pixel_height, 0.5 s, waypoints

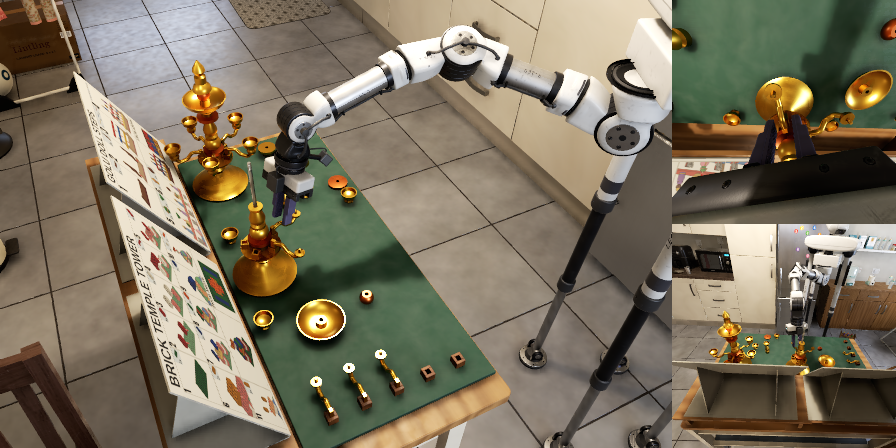R -127 899 927, -19 97 -18, 69 0 -73, 23. Base. Camera 1058, -1 71 71, 100 1 0

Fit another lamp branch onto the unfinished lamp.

R319217198499471501500 B500500500
